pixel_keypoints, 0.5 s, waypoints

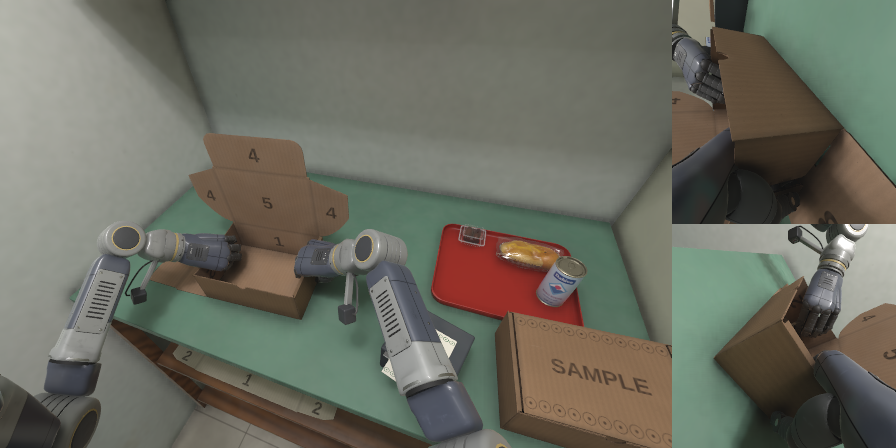R -46 120 697, -1 42 91, -97 -23 9, 2, tips 15 41 122, 20 57 124, 4 57 125, -13 59 121, -28 60 109. L -257 85 762, 14 10 99, -97 -17 16, 0, tips 15 -36 124, 21 -48 125, 4 -48 125, -13 -49 121, -28 -50 109. Base. Camera 1411, -6 -72 -69

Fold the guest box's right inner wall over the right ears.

R470575479481577496475575495t500504498i501500500m500496498r500500499l501499500 L367554508391551507399554507t502486495i500501500m500504498r500501499l500500500 B500500500
